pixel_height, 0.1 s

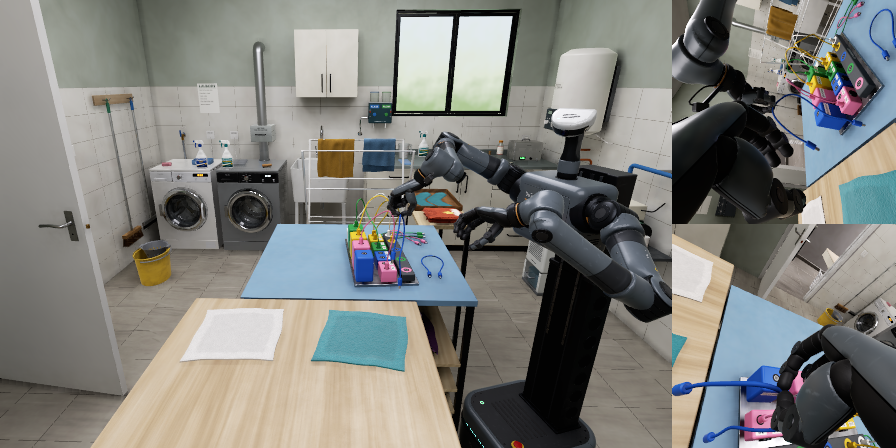R 222 428 1263, 0 100 -1, -89 0 45, 0, tips 18 39 108, 25 54 109, 6 45 63, -14 43 56. L 370 416 1016, -66 75 4, 24 26 -94, 36, tips 17 -21 124, 26 -73 124, 6 -73 124, -15 -73 121. Base. Camera 736, 0 34 94, 100 0 0

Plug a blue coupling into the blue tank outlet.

R402217308500496500500t500508496i499493496m500500501r500500500 L467239320500500500499t500501500i500499500m500501501r500500500 B500500482
